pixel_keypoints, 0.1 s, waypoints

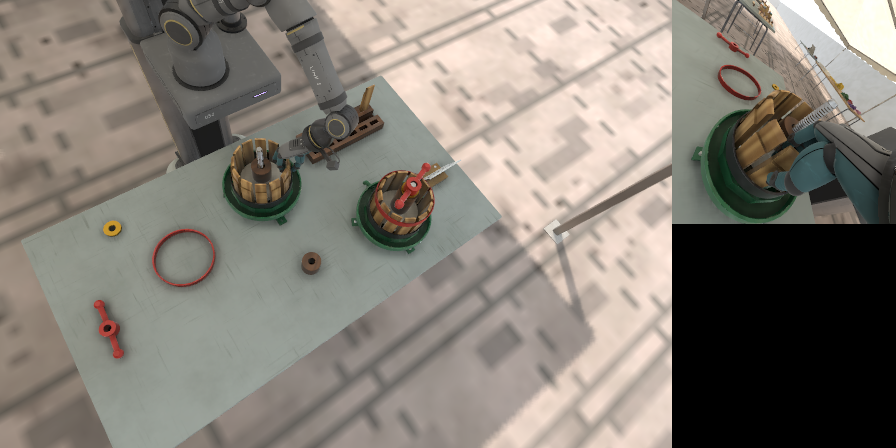R -125 -147 991, -18 41 90, -98 -6 -17, 13, tips 12 26 105, 21 51 106, 5 53 105. Base. Camera 1775, 13 -38 -92

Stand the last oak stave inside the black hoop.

R455367482460411484444408483t501499500i499503500m500501500 B501501500
